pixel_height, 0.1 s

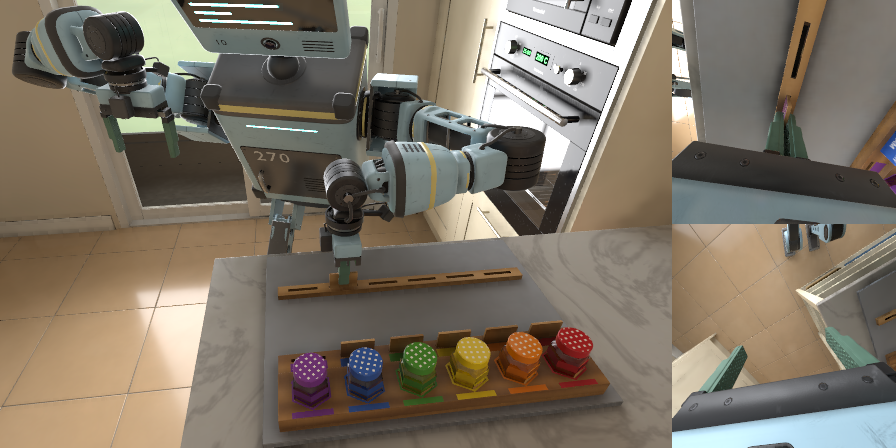R -380 353 762, 0 100 0, 98 0 -20, 110. L 17 557 608, 0 100 0, 12 0 -99, 4. Base. Camera 608, 0 58 82, 100 0 0

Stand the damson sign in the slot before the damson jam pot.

L343268071500500500496 B500500500
